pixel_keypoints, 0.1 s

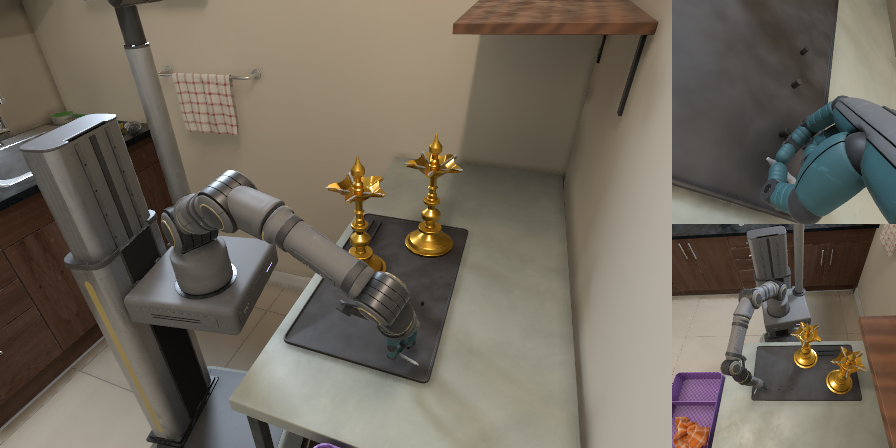R 118 245 787, -6 90 43, 66 -29 69, 0, tips 15 31 90, 16 45 91, 6 38 53. Base. Camera 660, -6 -84 -54

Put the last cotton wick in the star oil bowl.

R585573476568653490577647488t501504498i501496498m500500500 B500500500
